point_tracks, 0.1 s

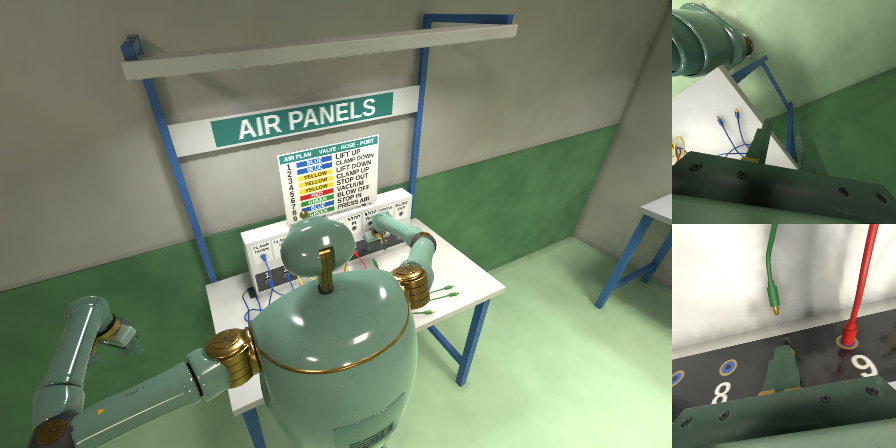R 172 108 1619, -15 58 80, -90 26 -35, 0. L -576 361 954, 11 70 70, -96 -10 25, 31. Base. Camera 1079, -4 -83 -55
0: (376.7, 231.6, 1.522)
1: (372.4, 244.9, 1.622)
2: (368.8, 246.0, 1.615)
10: (107.7, 329.7, 0.870)
11: (125.0, 348.3, 0.960)
12: (139.7, 351.8, 0.947)
base: (0.000, 0.000, 0.000)

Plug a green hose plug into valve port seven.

0: (376.8, 231.6, 1.524)
1: (375.0, 243.9, 1.629)
2: (365.9, 246.8, 1.611)
10: (107.6, 329.6, 0.870)
11: (124.9, 348.3, 0.960)
12: (139.6, 351.7, 0.948)
base: (0.000, 0.000, 0.001)
